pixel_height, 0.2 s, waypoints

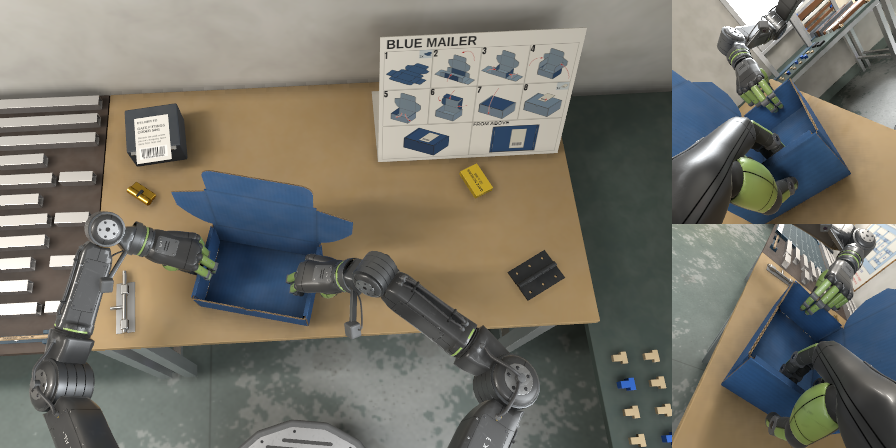R -50 1237 315, -6 100 6, -98 -7 19, 32, tips 15 23 124, 23 70 125, 7 71 125, -10 39 65, -21 39 60. L -279 1235 354, 33 94 -5, -93 33 17, 5, tips 15 -37 123, 23 -56 124, 7 -56 123, -11 -44 57, -22 -42 51. Base. Camera 1290, 0 94 35, 100 0 0

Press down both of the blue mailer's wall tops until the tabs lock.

R313294030493499497501t500500500m500500500r499502511l500500499 L203272052502500517495t505467483i498512495m499510494r500501499l500500500 B500500500
